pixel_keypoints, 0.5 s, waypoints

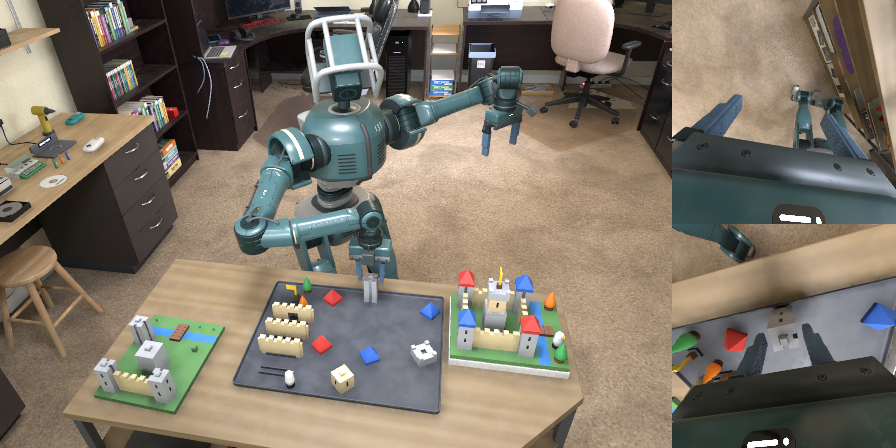R 98 148 1394, 6 82 57, 98 7 -19, 50. L 496 -237 1510, 6 82 57, -83 35 -42, 110. Base. Camera 1006, -5 -82 -57

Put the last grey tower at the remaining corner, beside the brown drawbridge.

R533532506526581504541584507 L666326500 B500500500
